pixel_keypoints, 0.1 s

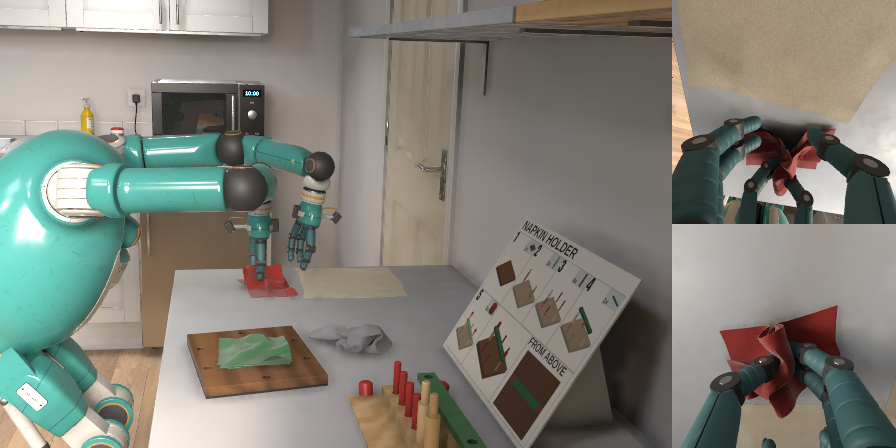R -185 118 1834, -2 98 22, -20 -22 96, 0, tips 0 -8 146, 12 6 147, -12 7 147. L -88 87 1857, -21 96 18, 33 25 -91, 50, tips 0 34 145, 12 -33 147, -12 -33 147. Base. Camera 559, 3 -98 -22

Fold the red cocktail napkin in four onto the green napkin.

R423491498424565498423561498t500517491i500487494m500486494 L476472504472549508462537502t500500500i500500500m500500500
